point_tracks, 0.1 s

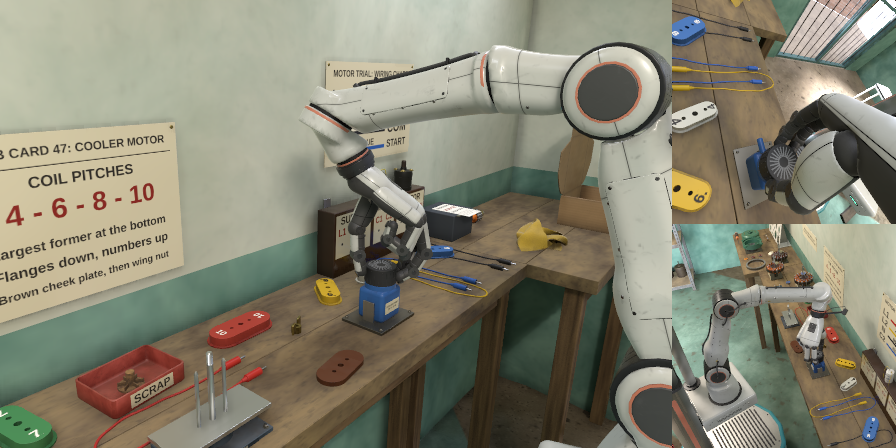R 83 80 951, -15 95 28, 98 11 14, 49, tips 20 30 176, 35 101 178, 8 101 177, -14 61 79, -31 60 72. Camera 448, 2 -96 -29
0: (392.2, 203.7, 0.917)
1: (361.9, 265.1, 0.946)
2: (398.8, 268.9, 0.956)
3: (0.020, 0.030, 0.176)
4: (0.035, 0.101, 0.178)
5: (0.008, 0.101, 0.177)
6: (-0.014, 0.061, 0.079)
7: (-0.031, 0.060, 0.072)

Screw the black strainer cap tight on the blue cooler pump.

0: (392.3, 203.5, 0.914)
1: (365.6, 263.6, 0.953)
2: (395.0, 269.3, 0.948)
3: (0.026, 0.073, 0.162)
4: (0.031, 0.078, 0.172)
5: (0.008, 0.080, 0.170)
6: (-0.014, 0.062, 0.079)
